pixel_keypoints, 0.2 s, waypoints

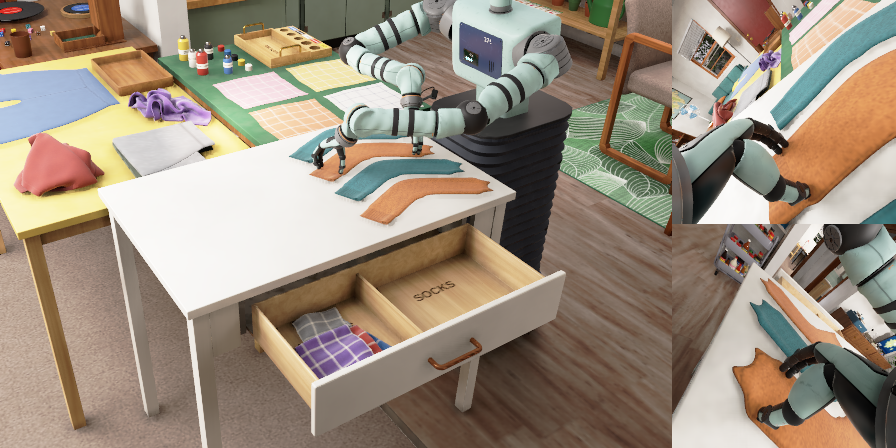R 236 -231 2163, -2 84 55, 7 55 -84, 52, tips 13 7 104, 18 71 105, 4 71 105. L -15 -159 2045, -2 83 55, 86 30 -41, 52, tips 12 -7 104, 18 -71 105, 3 -71 105. Base. Camera 1853, 2 -84 -55

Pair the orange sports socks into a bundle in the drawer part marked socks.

R581328500576377498580391502t500506500i500495500m500495500 L494358501504420502485411500t500495500i500506500m500505500 B500500500
